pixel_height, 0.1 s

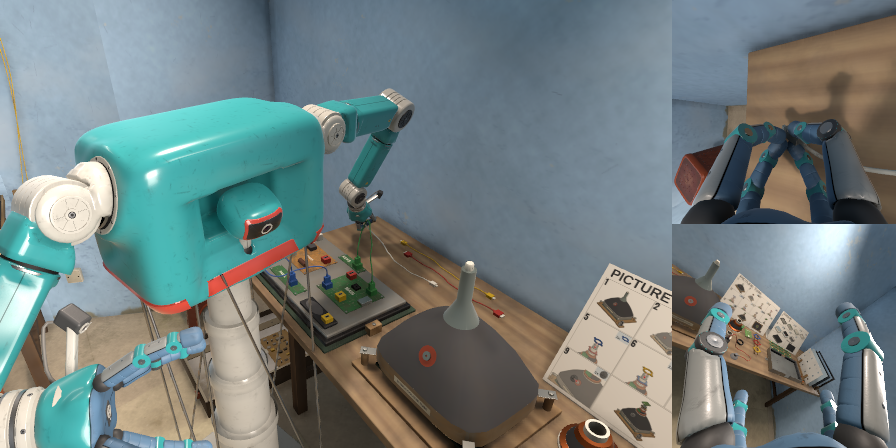R -133 346 304, 96 7 27, 27 -1 -96, 126, tips 0 -73 123, 72 0 123, 0 72 123, -72 0 123. L 95 753 1434, 20 81 56, 95 -4 -30, 6, tips 0 15 122, 7 0 118, 0 -5 117, -13 0 122. Base. Camera 801, 0 47 88, 100 0 0

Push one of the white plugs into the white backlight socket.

R195397454 L353219051486504496494t500487493i490500494m500509494r520500487 B500500500
